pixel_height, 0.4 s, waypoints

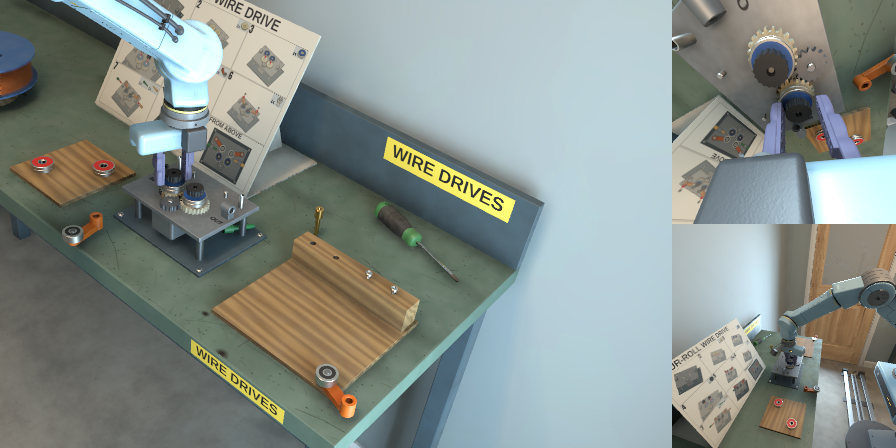R -150 617 941, -2 100 -2, -82 -2 -57, 32. Base. Camera 707, 8 59 81, 99 -14 0

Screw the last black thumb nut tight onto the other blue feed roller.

R174167090502391501500
